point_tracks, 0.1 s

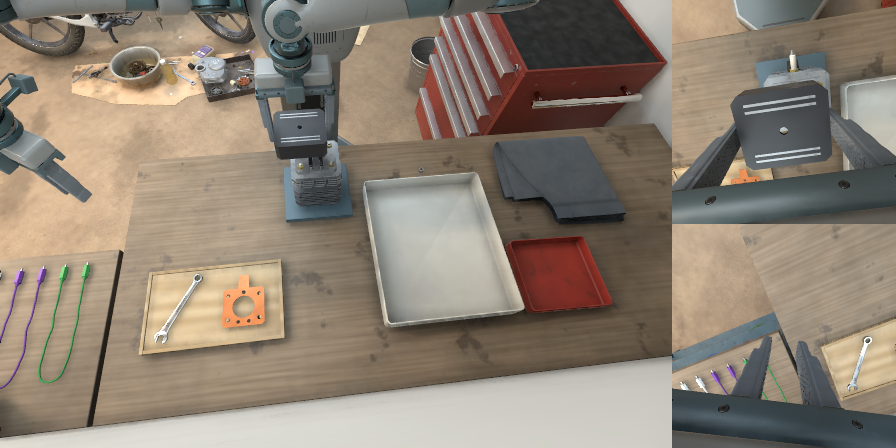R -525 -67 672, -2 44 90, 91 38 -16, 33. L -76 -195 712, -2 44 90, 99 -8 6, 108. Base. Camera 813, 2 -44 -90
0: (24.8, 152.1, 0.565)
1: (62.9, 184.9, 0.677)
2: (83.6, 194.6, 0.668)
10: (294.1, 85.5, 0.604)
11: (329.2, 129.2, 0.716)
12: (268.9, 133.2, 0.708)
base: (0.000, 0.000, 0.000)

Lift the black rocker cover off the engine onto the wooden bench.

0: (24.4, 152.4, 0.565)
1: (62.6, 185.1, 0.677)
2: (83.3, 194.7, 0.669)
10: (254.0, 93.5, 0.608)
11: (291.3, 136.1, 0.719)
12: (238.5, 139.6, 0.712)
